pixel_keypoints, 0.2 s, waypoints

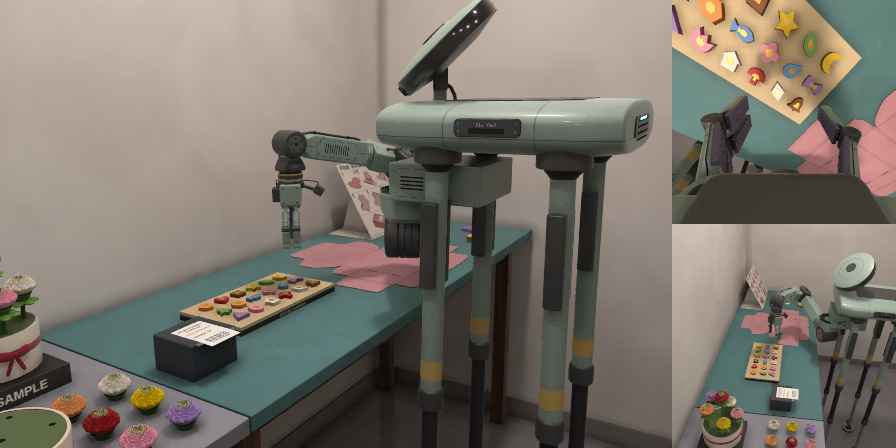R -112 38 1565, 2 97 22, -2 -22 97, 87. Base. Camera 1331, -2 -98 -22

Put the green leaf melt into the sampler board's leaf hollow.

R454453500455529497457513502 B500500500
